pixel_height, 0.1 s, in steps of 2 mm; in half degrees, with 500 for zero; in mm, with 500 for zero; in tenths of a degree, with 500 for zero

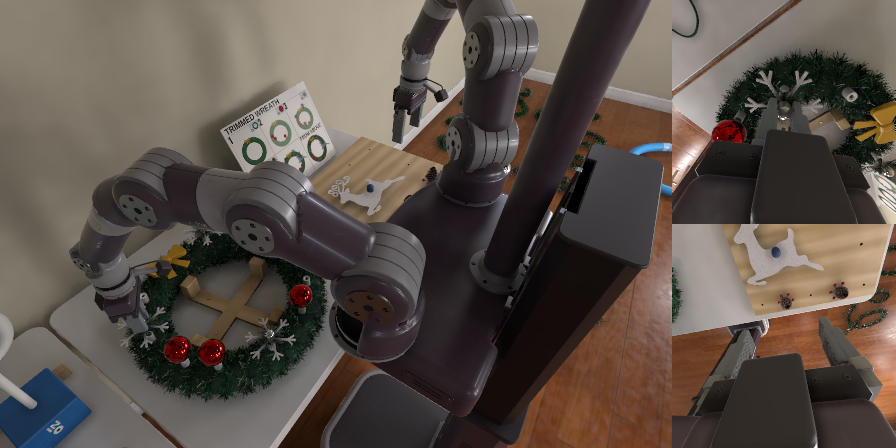R 199 587 983, 0 100 0, 56 0 83, 94. L -419 750 470, 1 100 -1, -28 1 96, 20. Base. Camera 1652, 0 70 72, 100 0 0

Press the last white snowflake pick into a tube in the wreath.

R405129533 L140321450500500500480 B500500500
